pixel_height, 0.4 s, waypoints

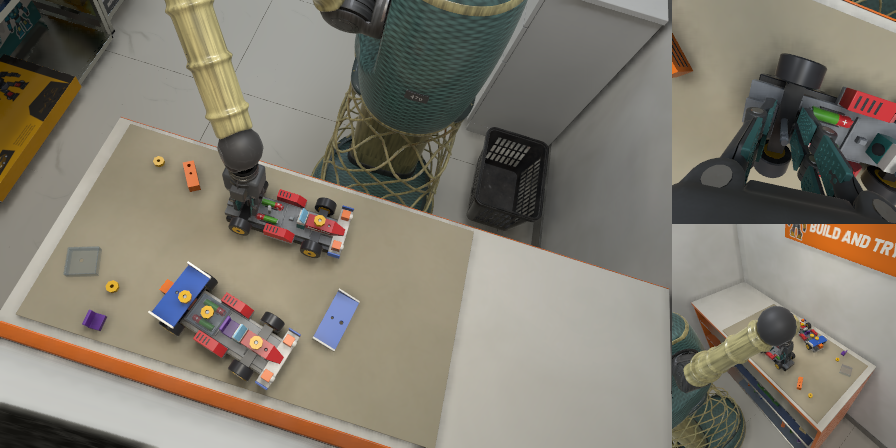R -103 1012 502, 0 100 0, 96 0 -28, 30. Base. Camera 1083, 10 91 41, 99 -11 0

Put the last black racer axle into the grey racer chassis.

R247200075500500500499 B500500500
